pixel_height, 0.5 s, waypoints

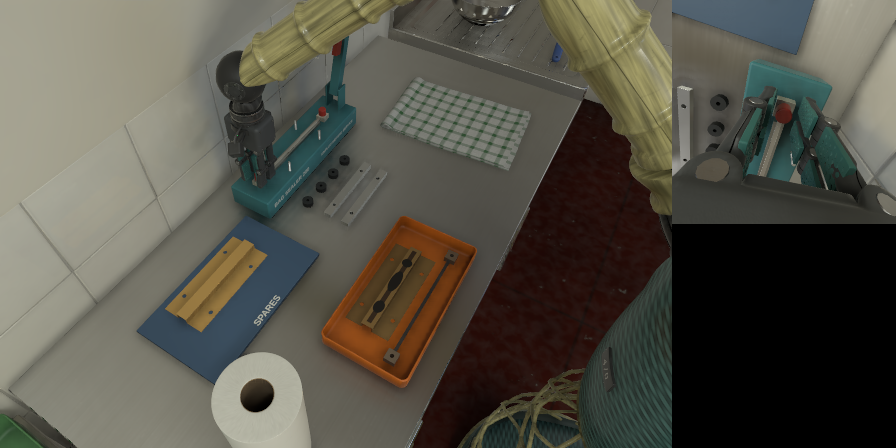R -168 740 730, -1 100 0, -85 -1 52, 28. Base. Camera 832, -1 78 62, 100 1 0

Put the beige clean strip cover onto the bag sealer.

R252170116499500498510 B500500500
